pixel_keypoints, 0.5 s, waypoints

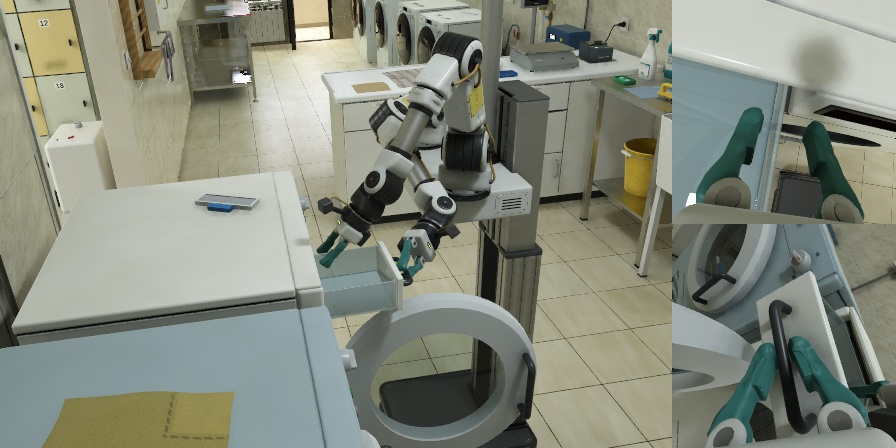R 142 95 1305, -48 63 -62, -43 -78 -46, 9. L -22 66 1345, -62 74 26, -15 -44 89, 35. Camera 1798, -5 -89 -45

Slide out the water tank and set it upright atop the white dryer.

R590512500569572498566561502 L524482500488541489490548512
